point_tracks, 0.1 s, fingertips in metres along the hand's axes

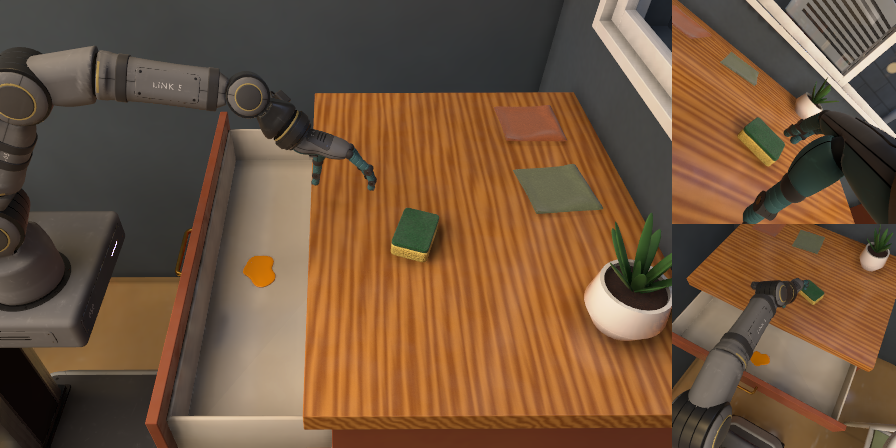R 12 -73 967, 22 68 70, 94 4 -33, 81, tips 13 -10 103, 18 89 104, 3 90 105. Camera 916, 0 -71 -71
0: (325.4, 122.6, 0.882)
1: (314.1, 179.3, 0.983)
2: (370.8, 179.9, 0.950)
3 thumb: (0.013, -0.010, 0.103)
4 index: (0.018, 0.089, 0.104)
5 middle: (0.003, 0.090, 0.105)

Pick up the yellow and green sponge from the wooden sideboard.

0: (359.0, 143.5, 0.881)
1: (348.6, 198.2, 0.983)
2: (405.4, 199.3, 0.943)
